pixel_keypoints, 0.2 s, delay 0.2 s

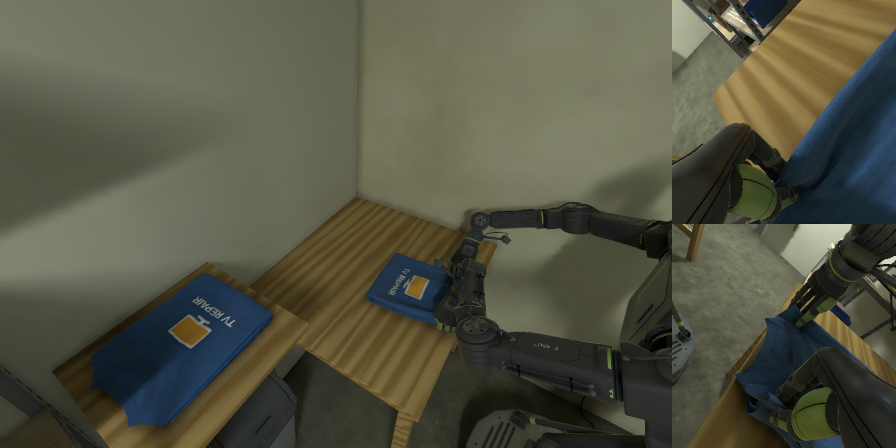R 473 205 1207, -3 84 55, -56 44 -70, 1, tips 15 36 126, 21 52 126, 4 53 126, -13 48 122, -28 49 109. L 352 328 1073, 14 68 71, 70 -58 41, 2, tips 14 -35 125, 22 -52 126, 4 -52 126, -13 -47 122, -28 -49 110. Base. Camera 1745, -2 -80 -60

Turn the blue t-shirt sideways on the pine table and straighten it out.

R633536490625573487625574494t504535483i498480491m501490495r500500500l500500500 L609608482606635482603639486t505467485i497520491m500510495r500500500l500500500
